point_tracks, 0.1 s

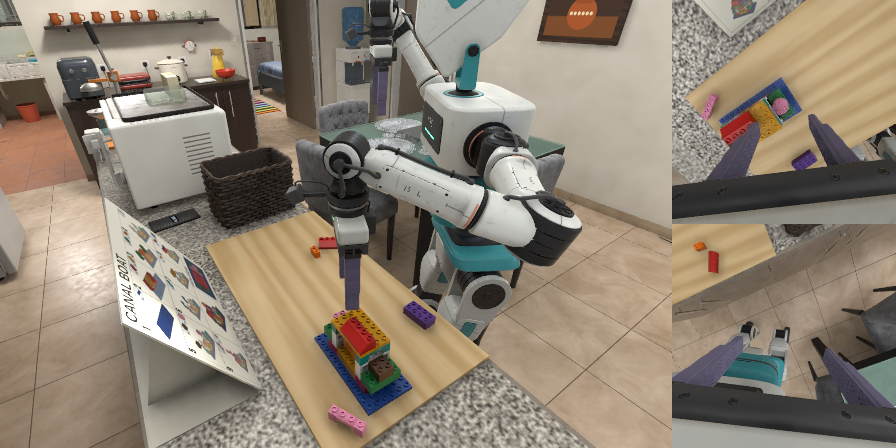R 129 -358 1089, 3 85 52, -2 -52 85, 128. L 24 118 677, 3 86 52, -11 -51 85, 77. Base. Camera 601, -3 -85 -52
0: (379.0, 60.9, 1.026)
1: (380.7, 110.5, 1.026)
2: (374.9, 98.6, 1.152)
10: (347.1, 231.8, 0.615)
11: (344.5, 269.7, 0.718)
12: (351.6, 304.1, 0.635)
base: (0.000, 0.000, 0.000)

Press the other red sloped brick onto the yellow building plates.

0: (379.1, 60.8, 1.026)
1: (380.8, 110.4, 1.025)
2: (374.9, 98.5, 1.152)
10: (341.9, 218.9, 0.665)
11: (346.7, 255.5, 0.769)
12: (338.9, 286.0, 0.687)
